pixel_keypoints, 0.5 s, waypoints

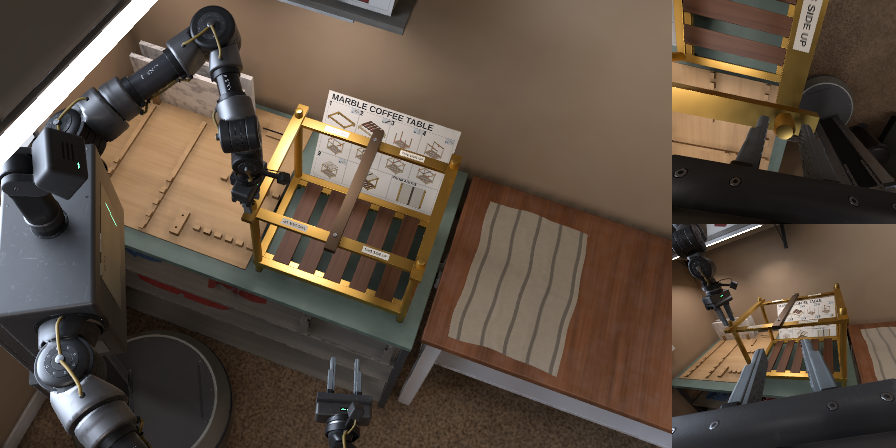R 19 296 1404, 5 -79 61, 100 8 3, 40. L -213 -55 1691, -6 49 87, -35 81 -47, 35. Base. Camera 1849, 5 -49 -87

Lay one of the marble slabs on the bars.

R506792500494707500522710500 L411380520414436517413410518 B500500500
